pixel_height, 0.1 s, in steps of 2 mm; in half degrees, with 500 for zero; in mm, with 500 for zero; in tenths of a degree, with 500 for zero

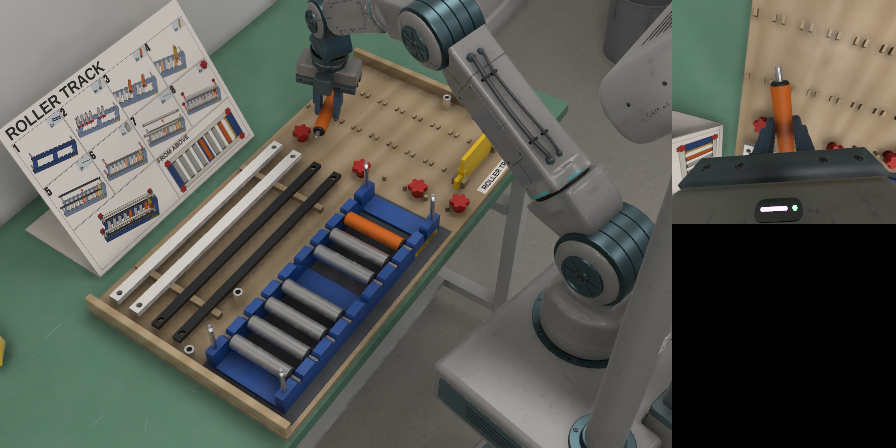R -58 1190 1316, -7 100 5, 96 8 -28, 24. Base. Camera 2088, -3 76 65, 100 4 0

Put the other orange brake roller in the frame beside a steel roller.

R327129451500478497476 B500500500
